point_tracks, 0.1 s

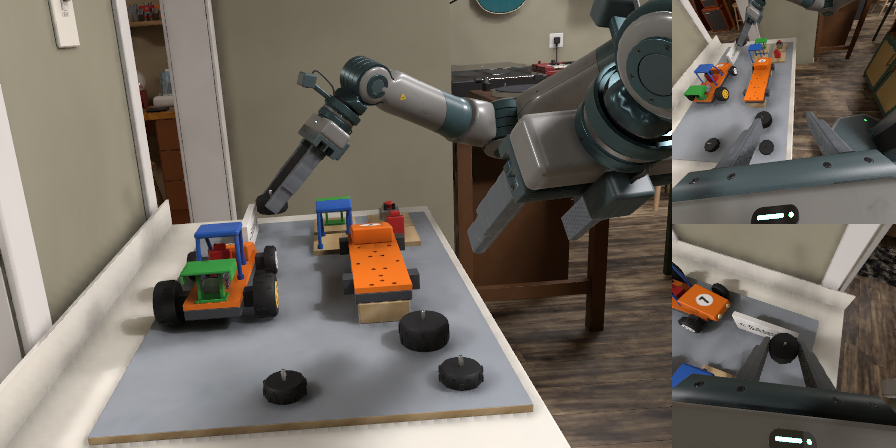R -110 -40 1116, -62 78 6, -24 -26 93, 52. L 174 5 592, -10 41 91, 98 -12 17, 82. Camera 343, -7 -95 -29
0: (314.4, 144.1, 1.109)
1: (274.3, 204.4, 1.083)
2: (268.0, 194.7, 1.150)
10: (587.4, 164.4, 0.483)
11: (578.6, 222.0, 0.600)
12: (474.1, 235.9, 0.583)

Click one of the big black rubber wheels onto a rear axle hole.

0: (316.0, 126.6, 1.063)
1: (279.2, 189.9, 1.030)
2: (267.0, 182.8, 1.085)
10: (587.7, 164.4, 0.482)
11: (578.8, 222.0, 0.600)
12: (474.3, 236.0, 0.583)
